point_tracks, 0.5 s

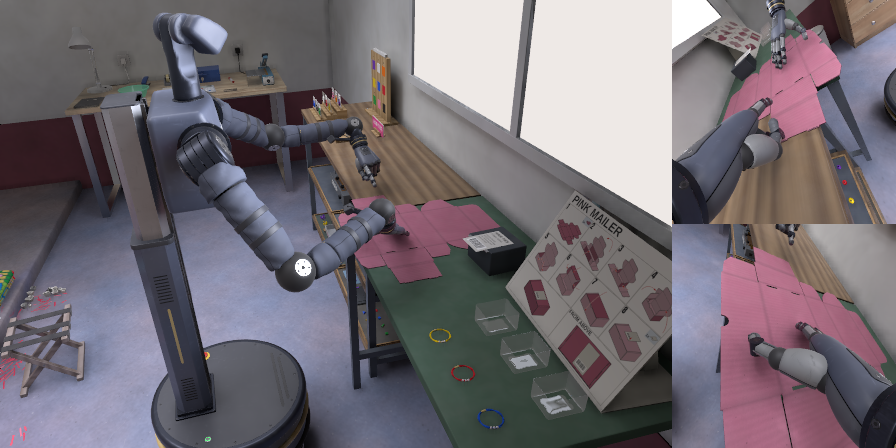R 140 84 1570, -4 86 51, 38 -46 80, 75, tips 84 58 92, 26 143 97, 4 153 102, -18 145 97, -39 124 84. L 111 -147 1914, 10 92 38, -40 -31 86, 0, tips 27 -83 87, 27 -143 97, 5 -40 64, -9 -38 58, -21 -38 54. Base. Camera 1601, -6 -88 -47
0: (384.8, 216.5, 1.509)
1: (376.2, 259.0, 1.532)
2: (386.0, 243.3, 1.608)
3: (0.084, 0.058, 0.092)
4: (0.026, 0.143, 0.097)
5: (0.004, 0.153, 0.102)
6: (-0.018, 0.145, 0.097)
7: (-0.039, 0.124, 0.084)
10: (362.6, 151.3, 1.868)
11: (363.9, 182.3, 1.923)
12: (366.3, 183.7, 1.905)
13: (0.027, -0.083, 0.087)
14: (0.027, -0.143, 0.097)
15: (0.005, -0.040, 0.064)
16: (-0.009, -0.038, 0.058)
17: (-0.021, -0.038, 0.054)
base: (0.000, 0.000, 0.000)

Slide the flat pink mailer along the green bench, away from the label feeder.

0: (380.8, 223.6, 1.517)
1: (373.1, 264.6, 1.546)
2: (381.8, 250.7, 1.612)
3: (0.084, 0.059, 0.092)
5: (0.004, 0.152, 0.104)
6: (-0.018, 0.143, 0.100)
17: (-0.021, -0.038, 0.055)
